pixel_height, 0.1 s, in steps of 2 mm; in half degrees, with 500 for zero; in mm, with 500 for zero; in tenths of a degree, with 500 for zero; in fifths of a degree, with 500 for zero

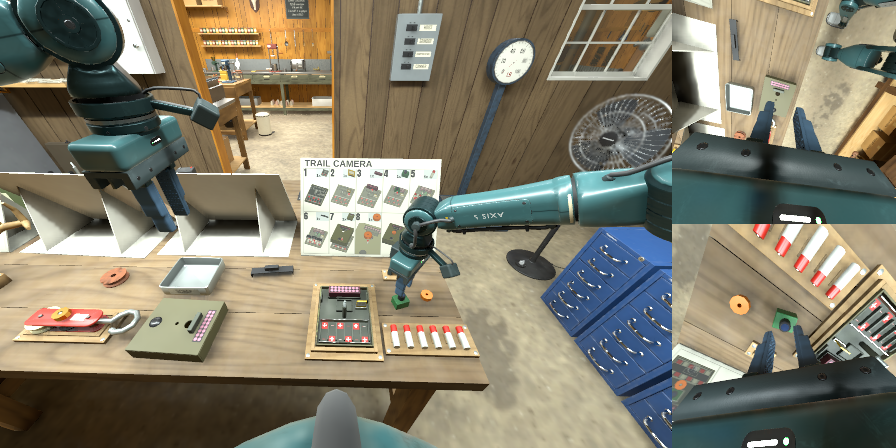R 165 469 368, 0 100 0, -67 0 -74, 27. L -233 195 278, -2 100 2, -2 2 -100, 28. Base. Head 0 37. Camera 1399, 0 61 80, 100 0 0

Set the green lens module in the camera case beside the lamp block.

R403286463 L172214602 B500500500 E501500
